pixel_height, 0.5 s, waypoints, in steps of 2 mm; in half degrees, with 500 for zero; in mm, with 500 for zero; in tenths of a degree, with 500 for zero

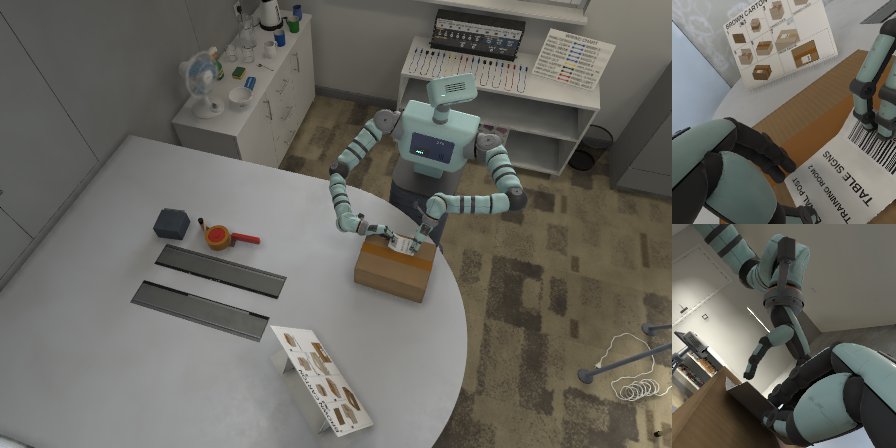R 207 1561 1007, 70 67 -26, 63 -75 -23, 0, tips 13 34 104, 18 42 104, 3 44 105. L 294 1555 976, -24 97 1, 33 7 94, 32, tips 13 -17 104, 18 -62 106, 4 -62 105. Base. Camera 2758, -1 82 57, 100 2 0

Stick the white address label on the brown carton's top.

R391238599t502510496i499493497m500496498 L409245593t500500500i500501499m499500500 B500500500
